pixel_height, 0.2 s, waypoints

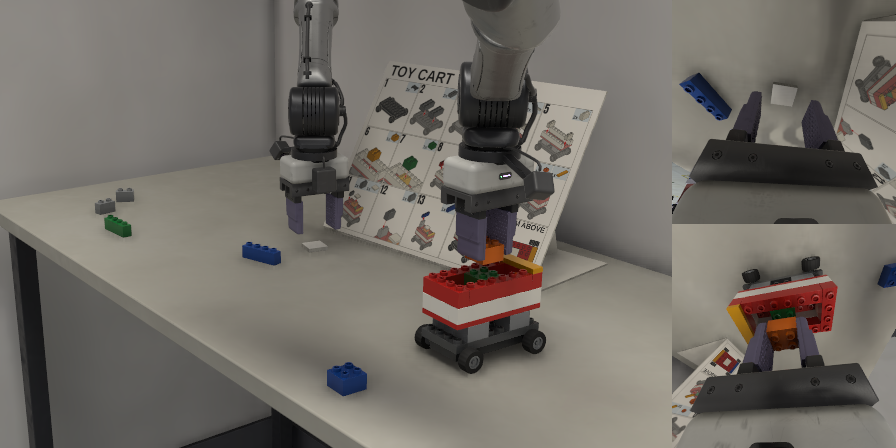R 174 354 1082, 0 100 0, -83 0 -55, 31. L -31 444 1463, 0 100 0, 91 0 41, 52. Base. Camera 488, 0 29 96, 100 0 0

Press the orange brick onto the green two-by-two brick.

R484243133500500500469 L315224038500500500499 B500500500
